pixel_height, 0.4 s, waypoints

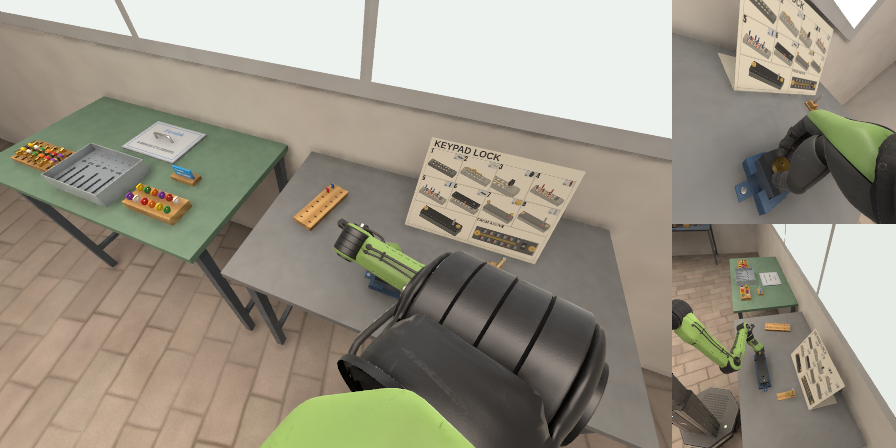R 136 708 406, 1 100 3, 96 -2 28, 19, tips 14 29 125, 24 63 125, 6 63 125, -10 43 56. Base. Head -46 52. Camera 784, 0 78 62, 100 0 0

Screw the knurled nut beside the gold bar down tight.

R383266076501506500511t501495500i500507500m500506500r500498504 B500500500
